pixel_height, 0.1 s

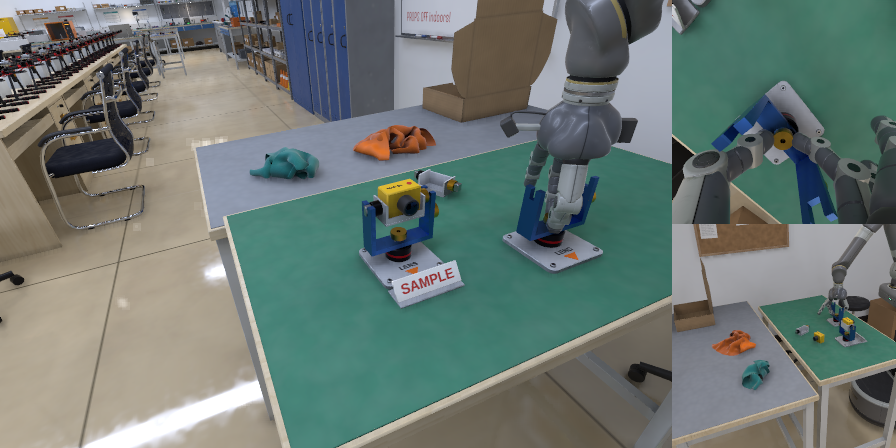R 330 319 512, 0 100 0, 36 0 93, 21, tips 0 -24 175, 30 108 169, 0 20 177, -30 108 169. Camera 384, -4 52 85, 100 8 0

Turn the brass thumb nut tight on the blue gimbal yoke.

R554210065500516500487t500500500i500505497m500499500r500505497
